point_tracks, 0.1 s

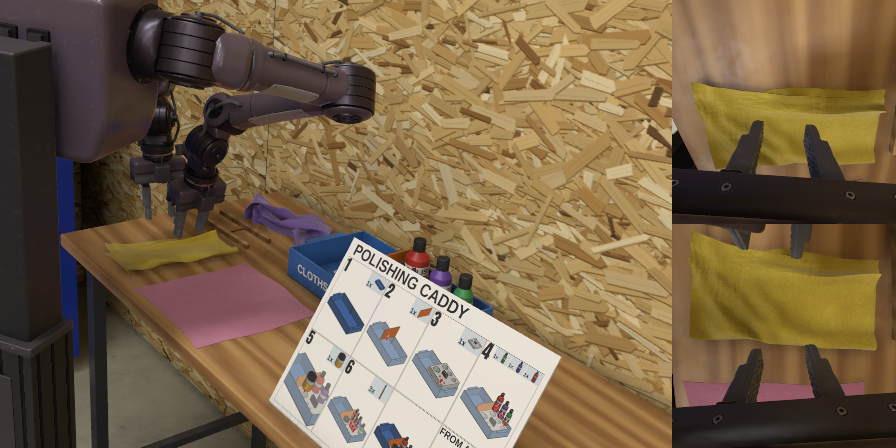R -307 11 1864, -26 79 56, 75 -20 63, 41. L -382 -26 1937, -3 95 33, 90 -12 42, 40. Base. Camera 846, 8 -92 -39
0: (198.0, 181.3, 1.797)
1: (175.3, 231.1, 1.845)
2: (200.4, 225.2, 1.883)
10: (156.8, 157.2, 1.898)
11: (172.3, 209.3, 1.950)
12: (145.4, 212.4, 1.925)
base: (0.000, 0.000, 0.000)

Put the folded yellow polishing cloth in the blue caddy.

0: (195.6, 183.3, 1.796)
1: (172.9, 232.1, 1.846)
2: (198.9, 226.8, 1.883)
10: (159.7, 159.2, 1.899)
11: (175.1, 210.8, 1.953)
12: (147.8, 214.8, 1.921)
base: (0.000, 0.000, -0.001)
